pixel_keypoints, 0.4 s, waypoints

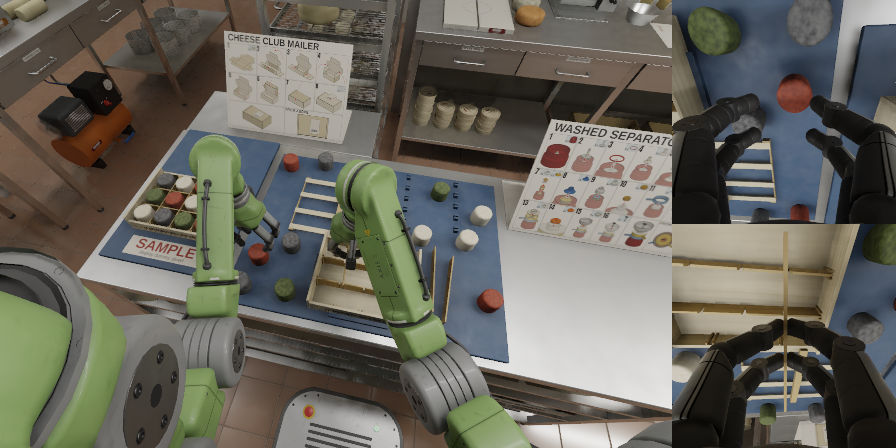R 29 53 698, -7 43 90, -99 -14 -1, 0, tips 18 -5 146, 18 8 146, -18 7 146, -18 -5 145. L -189 34 736, 6 57 82, -96 -19 20, 46, tips 18 31 147, 18 -31 147, -18 -31 147, -18 31 146. Base. Head 12 56. Camera 743, 0 -56 -83

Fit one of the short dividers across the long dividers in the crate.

R505524512510554509502552512t500523485i500466477m500467479r500530480 L403480509403518509430530510t500500500i500500500m500500500r500500500 B500500500 E501500
